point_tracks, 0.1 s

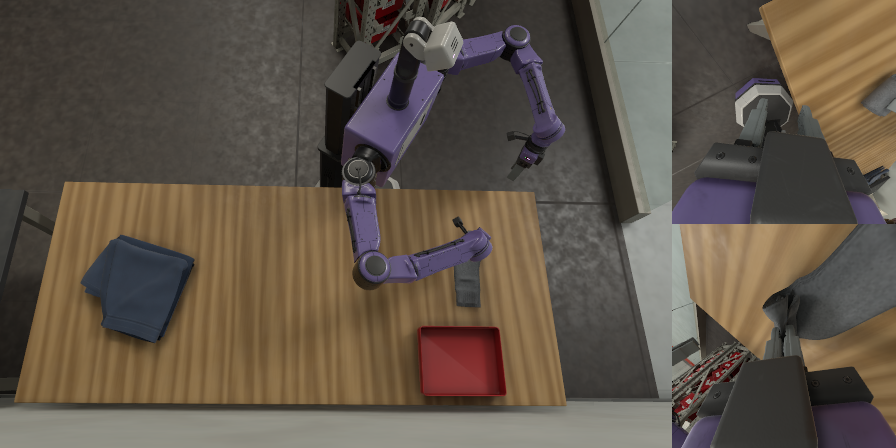R 474 58 1494, 29 -3 96, -63 75 22, 7. L 637 -185 1566, -22 58 79, -49 63 -60, 45. Base. Camera 2274, 4 -33 -94
0: (474.2, 242.6, 1.379)
1: (476.6, 237.0, 1.491)
2: (471.0, 242.9, 1.497)
10: (532.2, 147.3, 1.471)
11: (510.8, 176.5, 1.546)
12: (515.3, 166.2, 1.585)
base: (0.000, 0.000, 0.000)

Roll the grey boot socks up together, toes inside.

0: (468.4, 251.6, 1.384)
1: (473.5, 240.3, 1.489)
2: (468.8, 245.7, 1.498)
10: (532.2, 147.4, 1.471)
11: (510.7, 176.5, 1.546)
12: (515.3, 166.2, 1.585)
